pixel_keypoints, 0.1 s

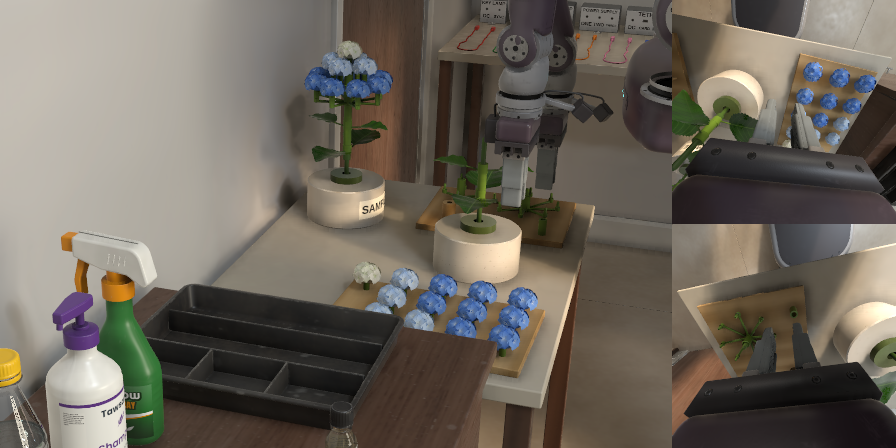R 362 -78 1890, -1 93 37, -30 35 -89, 26. L 261 -44 1609, -1 93 37, -32 35 -88, 24. Base. Camera 1446, 2 -93 -37

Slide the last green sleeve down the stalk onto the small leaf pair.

R713348498 L690391485680516485686500485 B500500500
